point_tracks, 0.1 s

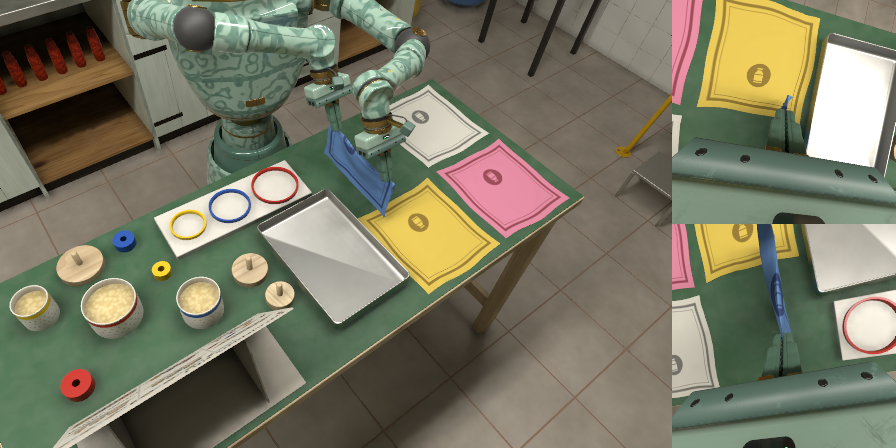R 1 -253 1348, 20 82 53, -80 45 -39, 2. L 120 -116 1253, 19 83 52, -81 43 -39, 2. Base. Camera 1905, 5 -60 -80
0: (325.4, 79.7, 1.284)
1: (338.6, 123.1, 1.352)
2: (331.9, 126.3, 1.344)
10: (377.7, 128.1, 1.191)
11: (381.7, 176.3, 1.249)
12: (388.7, 172.7, 1.257)
base: (0.000, 0.000, 0.000)

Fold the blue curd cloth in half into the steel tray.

0: (325.4, 79.8, 1.284)
1: (338.6, 123.4, 1.352)
2: (332.1, 126.4, 1.344)
10: (377.8, 128.3, 1.191)
11: (382.0, 176.4, 1.249)
12: (388.6, 173.0, 1.257)
base: (0.021, -0.009, 0.000)
